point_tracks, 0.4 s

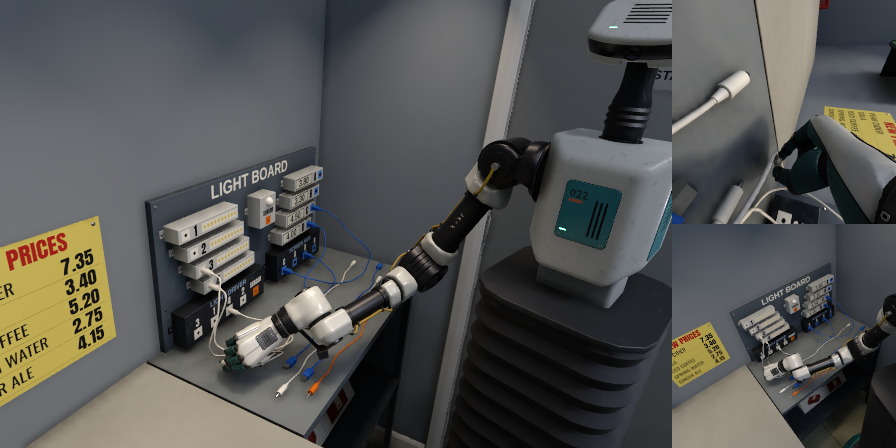R -235 310 976, -75 44 50, -40 29 -87, 1, tips 14 35 124, 16 58 126, 7 45 63, -10 43 56, -22 41 51. Base. Camera 701, 6 -92 -38
0: (265.6, 345.9, 0.916)
1: (232.4, 359.6, 0.985)
2: (226.6, 365.0, 0.966)
3: (0.014, 0.035, 0.124)
4: (0.016, 0.058, 0.126)
5: (0.007, 0.045, 0.063)
6: (-0.010, 0.043, 0.056)
7: (-0.022, 0.041, 0.051)
base: (0.000, 0.000, 0.000)

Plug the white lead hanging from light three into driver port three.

0: (264.4, 341.9, 0.923)
1: (231.8, 355.3, 0.992)
2: (226.2, 360.2, 0.975)
3: (0.016, 0.046, 0.121)
4: (0.018, 0.045, 0.121)
7: (-0.021, 0.041, 0.052)
